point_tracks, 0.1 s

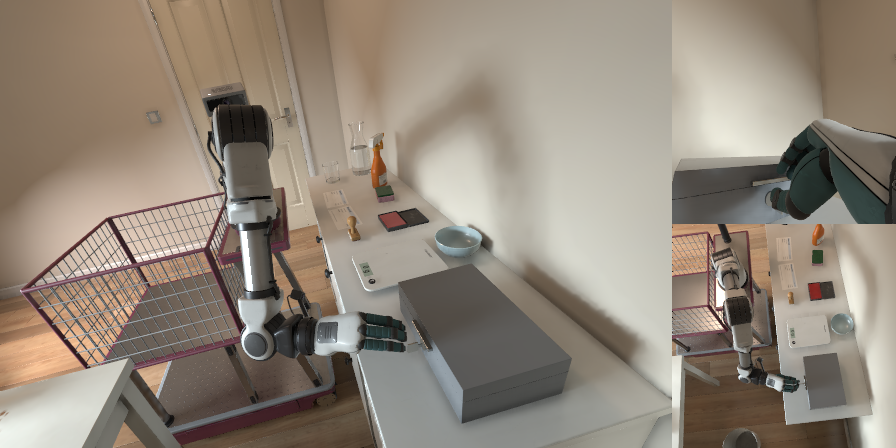R 103 195 541, 92 24 30, 38 -43 -82, 20, tips 16 32 123, 21 65 124, 4 67 125, -12 66 122. Camera 1304, -17 -87 -46
0: (330.3, 322.3, 0.505)
1: (386.5, 332.9, 0.557)
2: (398.2, 330.0, 0.525)
3: (0.016, 0.032, 0.123)
4: (0.021, 0.065, 0.124)
5: (0.004, 0.067, 0.125)
6: (-0.012, 0.066, 0.122)

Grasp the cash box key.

0: (329.4, 330.6, 0.503)
1: (388.8, 336.1, 0.550)
2: (395.6, 341.0, 0.526)
3: (0.017, 0.046, 0.118)
4: (0.020, 0.057, 0.122)
5: (0.004, 0.062, 0.123)
